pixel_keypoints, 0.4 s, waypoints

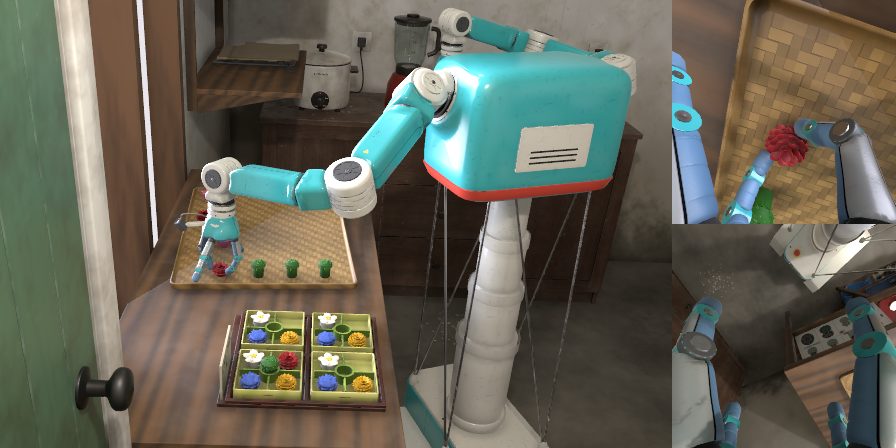R 310 -350 1967, -5 90 43, -94 10 -32, 126, tips 0 -73 123, 72 0 123, 0 72 123, -72 0 123. L -260 95 1551, -9 93 36, -92 -22 33, 31, tips 0 21 123, 94 0 111, 0 -23 123, -93 0 112. Base. Camera 792, 5 -90 -43

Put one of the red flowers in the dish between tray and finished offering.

R613250500 L391465475383539475396545477t500498499i497500502m500503499r502500502 B500500500
